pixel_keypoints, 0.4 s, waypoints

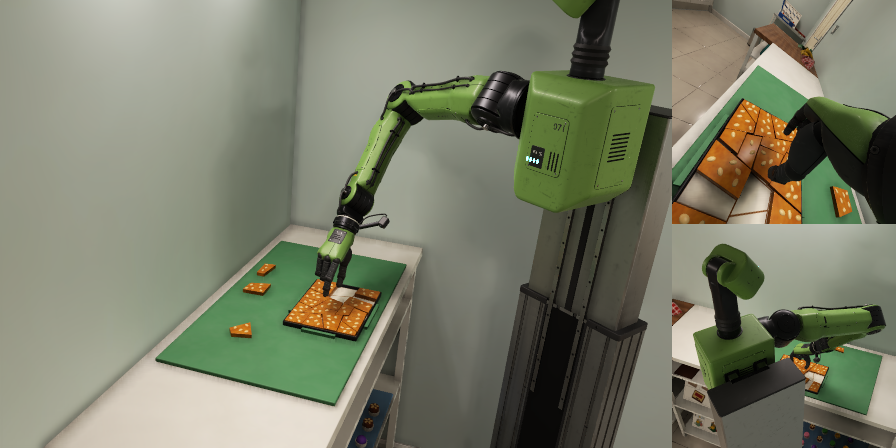R -7 150 1543, -14 95 27, -42 19 -89, 38, tips 15 10 124, 15 83 126, 6 43 75, -10 40 66. Base. Camera 1618, 7 -93 -36

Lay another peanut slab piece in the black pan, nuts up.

R503521499502586501490598497t500499500i500500500m500500499r500500500 B500500588
